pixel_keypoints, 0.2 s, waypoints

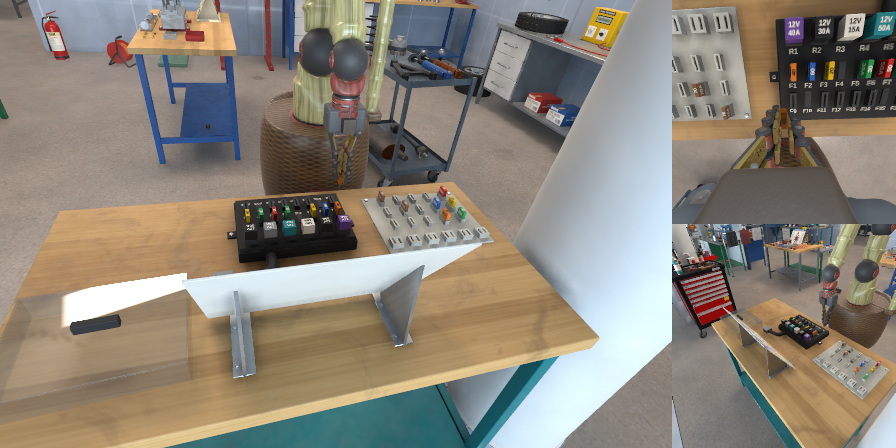R 9 -133 962, -7 79 61, -96 11 -25, 8. Camera 606, 9 -78 -61

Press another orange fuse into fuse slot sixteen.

R465361466468427467461428469
